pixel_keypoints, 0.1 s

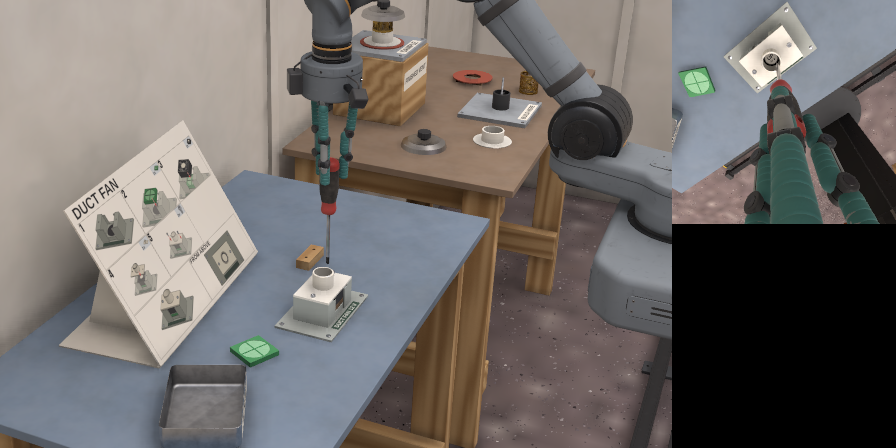R -11 -89 1710, -2 89 45, 31 -43 85, 31. Base. Camera 1792, 2 -89 -45

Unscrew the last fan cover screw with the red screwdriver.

R492322496487425505495420487 B500500500
